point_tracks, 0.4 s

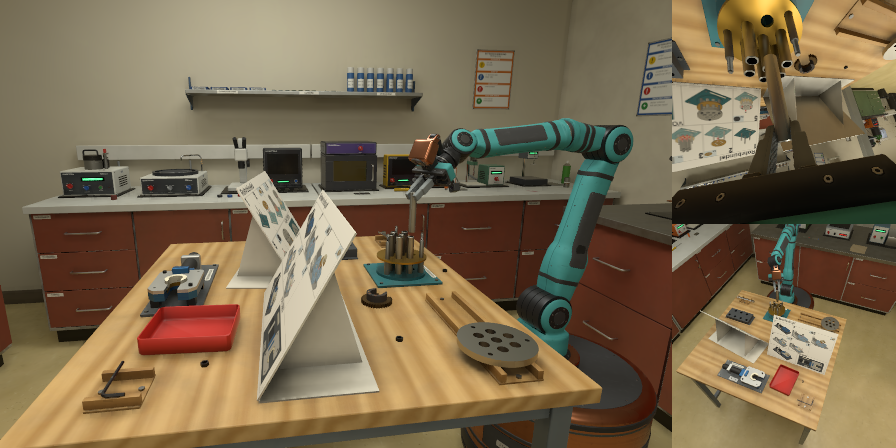R 215 -80 1120, -66 67 -35, 61 19 -77, 18. Base. Camera 1262, 0 -97 -23
0: (437.3, 167.1, 1.162)
1: (407.6, 193.1, 1.135)
2: (417.9, 195.0, 1.106)
base: (0.000, 0.000, 0.000)

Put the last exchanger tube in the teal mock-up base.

0: (437.4, 186.7, 1.172)
1: (409.5, 213.4, 1.140)
2: (417.4, 215.2, 1.118)
